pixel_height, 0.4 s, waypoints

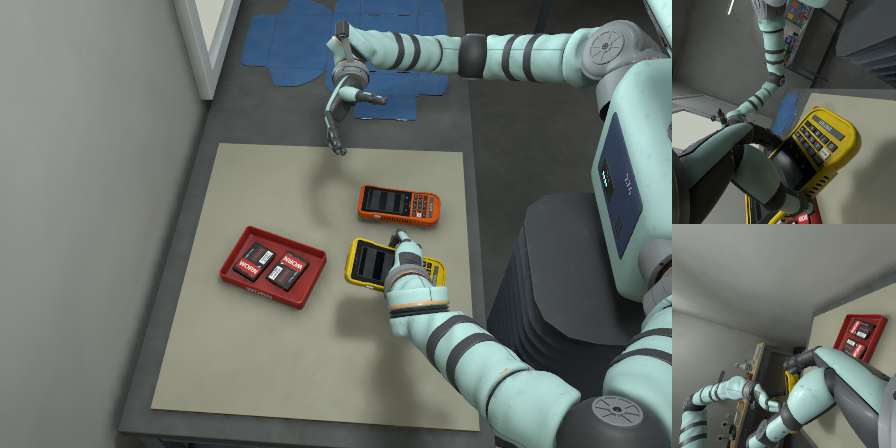R 19 686 686, 48 -25 -84, -70 47 -54, 81, tips 13 -11 103, 18 89 104, 4 90 105. L 69 813 486, -28 91 31, -21 25 -94, 68, tips 12 0 104, 17 -80 105, 3 -80 105. Base. Camera 981, -2 81 58, 100 3 0

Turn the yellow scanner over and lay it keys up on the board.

R359123295t500500500i500500500m500500500 L392305090472487475485t502459493i499529497m500513499 B500500500
